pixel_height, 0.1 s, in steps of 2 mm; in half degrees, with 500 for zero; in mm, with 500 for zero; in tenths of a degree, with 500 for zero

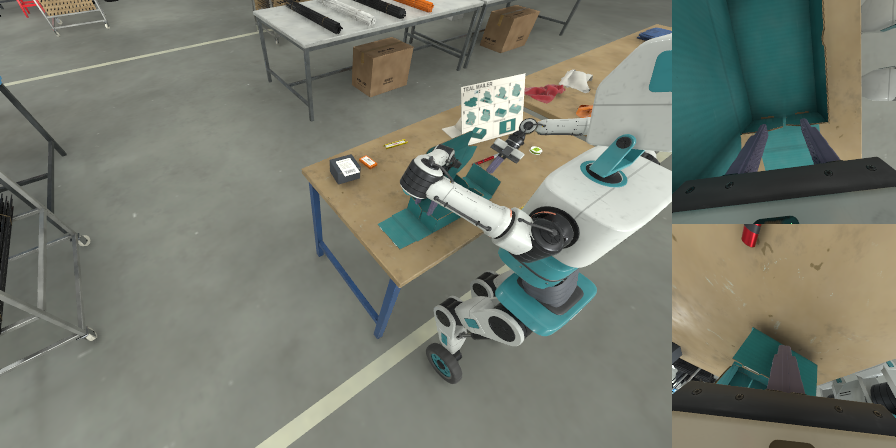R 677 877 981, -49 82 -31, 76 22 -61, 0. L 356 853 780, -1 100 1, 52 1 -86, 61. Base. Camera 1721, -1 78 63, 100 1 0

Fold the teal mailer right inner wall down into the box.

R482176428515480497500 L423207430499500499499 B500500500
